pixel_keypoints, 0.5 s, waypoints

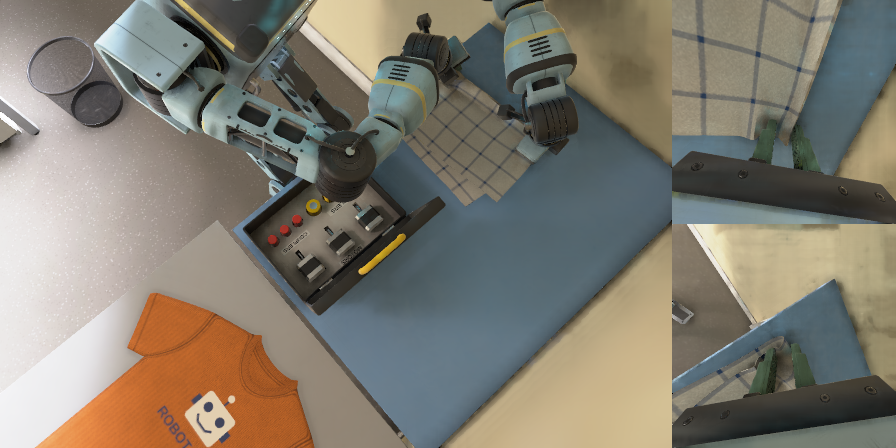R 264 -353 1166, 44 -11 89, 76 -49 -43, 21. L 437 -172 1094, 27 5 96, 64 -76 -14, 22. Base. Camera 1829, -7 -32 -94

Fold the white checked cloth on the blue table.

R601246480606271484624251481 L711352477 B500500500
